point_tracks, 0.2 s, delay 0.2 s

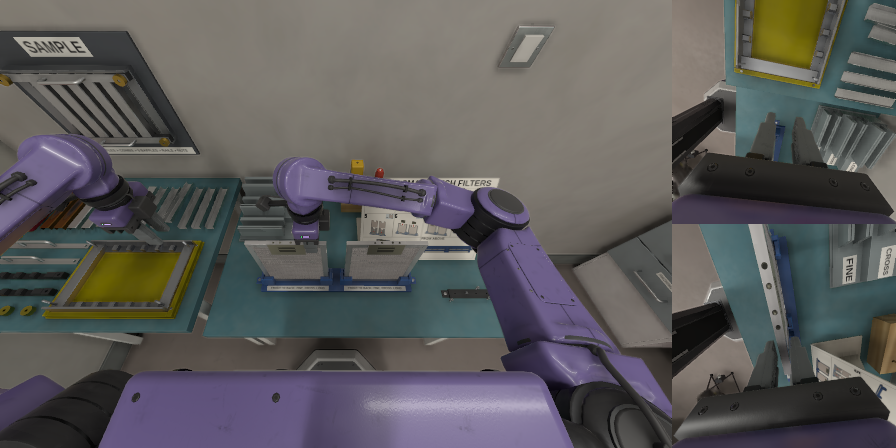R -59 47 551, 1 57 82, 0 -82 57, 21. L -414 22 519, 0 58 82, 0 -82 58, 26. Base. Head 0 55. Camera 1449, 0 -57 -82
0: (305.4, 212.2, 0.452)
1: (310.4, 249.5, 0.539)
2: (311.5, 235.0, 0.562)
10: (114.7, 198.2, 0.421)
11: (160.7, 224.5, 0.532)
12: (151.6, 241.2, 0.506)
base: (0.000, 0.000, 0.000)
head: (0.001, 0.959)

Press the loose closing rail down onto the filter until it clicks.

0: (291.6, 202.3, 0.428)
1: (299.1, 243.2, 0.514)
2: (300.8, 228.3, 0.538)
10: (114.8, 198.2, 0.421)
11: (160.8, 224.5, 0.532)
12: (151.7, 241.2, 0.506)
head: (0.000, 0.959)
